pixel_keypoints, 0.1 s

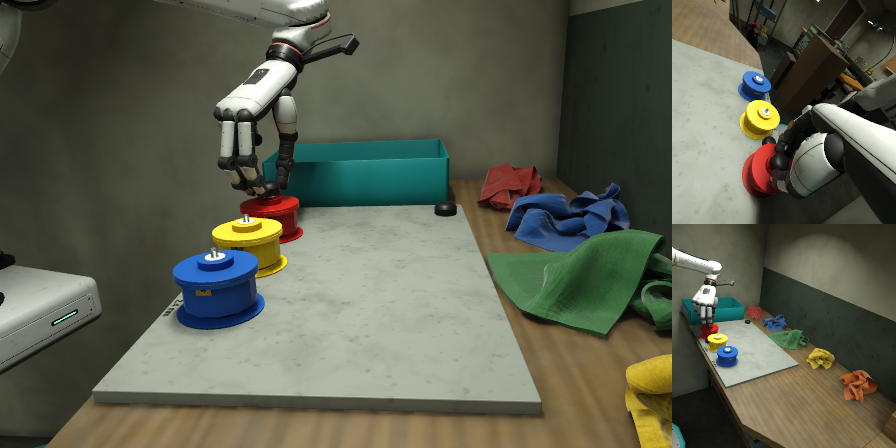R -112 -69 856, 7 96 29, -68 26 -69, 32, tips 21 37 177, 34 89 177, 9 91 178, -15 61 79, -31 60 72. Base. Camera 1095, -5 -95 -30

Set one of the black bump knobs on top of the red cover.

R424325498442434487420438514t501515496i499493498m500493497r500500500l501500500 B500500500
